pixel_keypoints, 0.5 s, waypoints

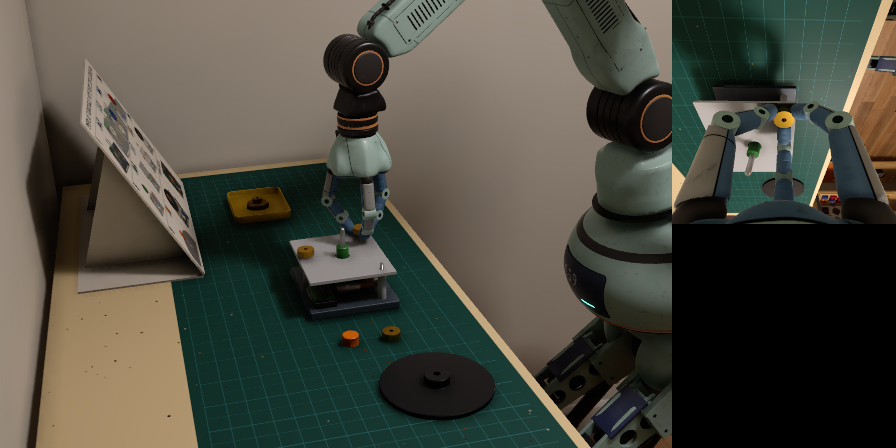R 38 3 1369, 4 92 40, 96 7 -26, 19, tips 0 -17 146, 15 8 146, -15 9 146. Base. Camera 621, -3 -92 -40

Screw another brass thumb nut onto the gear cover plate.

R521389500522496504525505495t500514493i482490489m516490490 B500500500
